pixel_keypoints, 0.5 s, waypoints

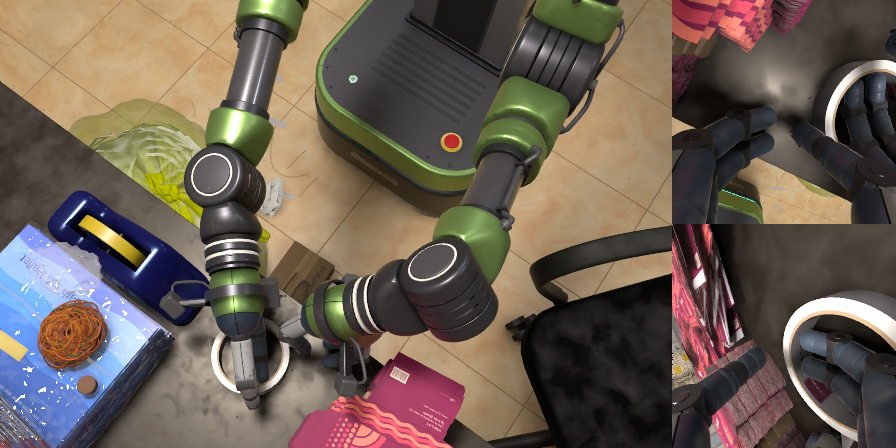R -98 187 785, 9 91 39, -9 -39 92, 26, tips 0 -22 146, 12 21 146, -12 21 146. L -21 149 806, -27 45 85, -96 -19 -20, 13, tips 0 16 146, 12 -14 146, -12 -14 146. Camera 836, 1 -34 -94

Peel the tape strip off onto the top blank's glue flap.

R401601507415754502417716508t500500500i500500501m500502501 L509608487469659489493665488t500500500i500500500m500500500
